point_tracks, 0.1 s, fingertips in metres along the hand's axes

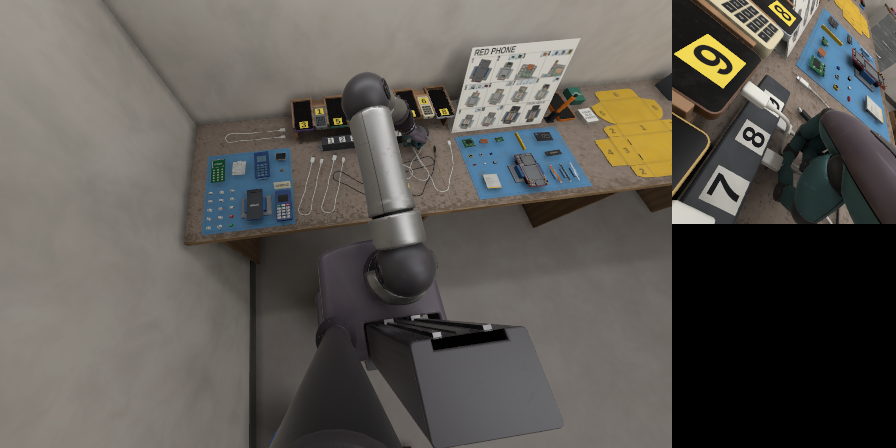R 320 -334 963, 0 36 93, 99 -12 4, 0, tips 16 40 106, 19 49 107, 7 45 63, -10 42 56, -22 41 51. Base. Camera 793, 0 -36 -93
0: (419.0, 123.7, 0.851)
1: (407.1, 145.6, 0.962)
2: (411.6, 145.2, 0.963)
3 thumb: (0.016, 0.040, 0.106)
4 index: (0.019, 0.049, 0.107)
5 middle: (0.007, 0.045, 0.063)
6 ring: (-0.010, 0.042, 0.056)
7 little: (-0.022, 0.041, 0.051)
base: (0.000, 0.000, 0.000)

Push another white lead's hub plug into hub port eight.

0: (418.0, 122.1, 0.852)
1: (406.2, 144.0, 0.964)
2: (410.7, 143.5, 0.965)
3 thumb: (0.020, 0.052, 0.099)
4 index: (0.022, 0.039, 0.100)
5 middle: (0.007, 0.044, 0.063)
6 ring: (-0.010, 0.043, 0.056)
7 little: (-0.021, 0.041, 0.051)
